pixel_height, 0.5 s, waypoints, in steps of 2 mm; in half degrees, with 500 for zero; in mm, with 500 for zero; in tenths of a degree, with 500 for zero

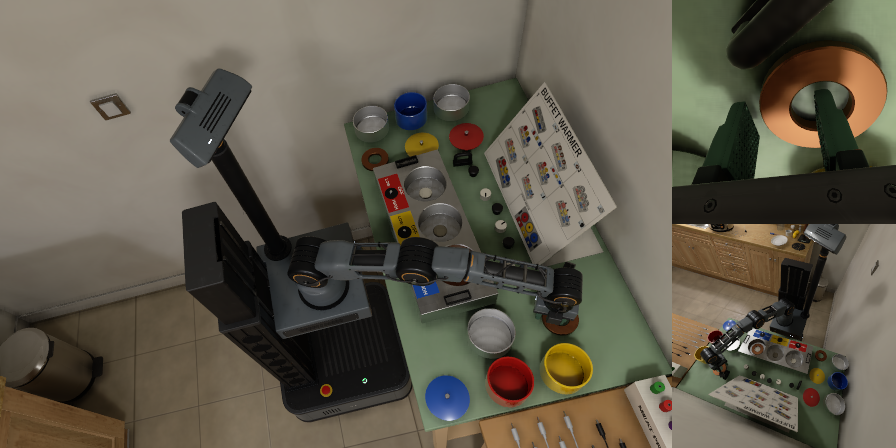R 329 1355 456, 0 100 1, 96 0 -29, 46. Base. Camera 2240, -15 86 49, 98 17 0

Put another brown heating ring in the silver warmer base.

R549314439500500500457 B500500500
